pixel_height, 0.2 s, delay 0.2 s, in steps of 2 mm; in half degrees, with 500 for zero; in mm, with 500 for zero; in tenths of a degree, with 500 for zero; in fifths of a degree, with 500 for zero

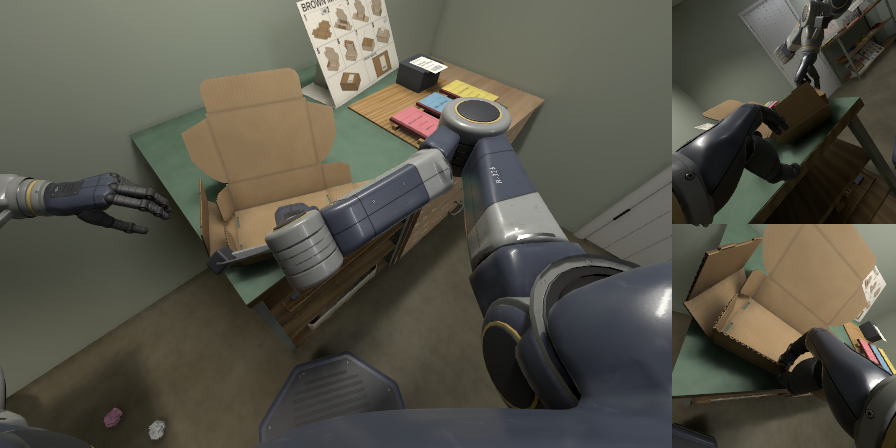R -84 434 260, -3 100 9, -27 -9 96, 0, tips 15 39 124, 21 51 124, 8 52 124, -10 43 56, -22 42 51. L -360 393 288, 52 85 13, -82 53 -21, 57, tips 15 -11 124, 24 -83 125, 6 -83 125, -10 -40 66, -21 -39 60. Base. Head -14 54. Camera 1299, 0 81 58, 100 0 0

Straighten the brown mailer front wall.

R292243432500506500500t504530485i499486494m497489494r500499500l500500500 L150220453t500500500i500500500m500500500r500500500l500500500 B500500500 E501500
